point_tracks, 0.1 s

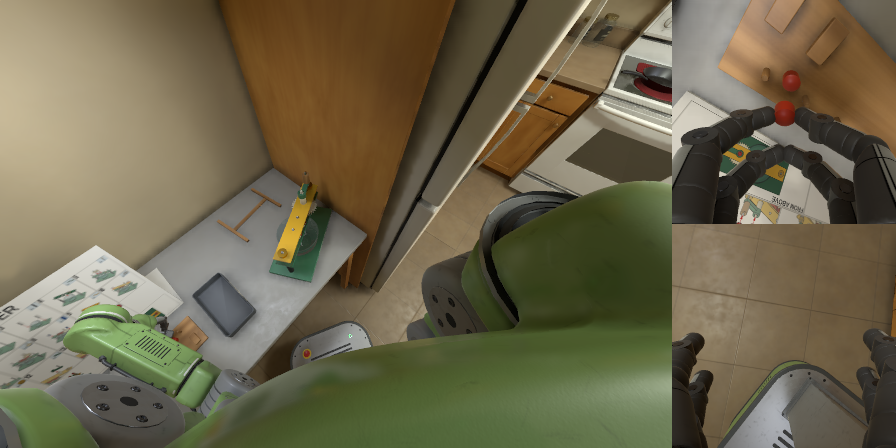R 313 692 865, 37 69 62, -49 71 -50, 126, tips 18 -74 147, 18 74 147, -18 74 147, -18 -74 147. L -537 334 664, -24 49 84, -3 86 -51, 13, tips 19 15 146, 18 -14 146, -18 -5 146, -18 6 145. Base. Head -20 60. Camera 1661, 0 -50 -87
0: (411.2, 395.4, 0.791)
1: (421.8, 382.1, 0.901)
2: (410.0, 424.2, 0.828)
3: (0.018, -0.074, 0.147)
4: (0.018, 0.074, 0.147)
5: (-0.018, 0.074, 0.147)
6: (-0.018, -0.074, 0.147)
10: (132.6, 332.7, 0.563)
11: (151.3, 342.0, 0.655)
12: (156.1, 329.7, 0.672)
13: (0.019, 0.015, 0.146)
14: (0.018, -0.014, 0.146)
15: (-0.018, -0.005, 0.146)
16: (-0.018, 0.006, 0.145)
base: (0.000, 0.000, 0.000)
head: (-0.348, 1.048)

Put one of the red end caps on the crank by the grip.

0: (411.2, 395.4, 0.791)
1: (421.9, 382.0, 0.902)
2: (410.0, 424.1, 0.828)
10: (146.8, 315.7, 0.565)
11: (164.8, 323.6, 0.663)
12: (168.5, 316.3, 0.673)
13: (0.019, 0.005, 0.142)
14: (0.018, 0.001, 0.140)
15: (-0.018, 0.009, 0.139)
16: (-0.018, -0.008, 0.138)
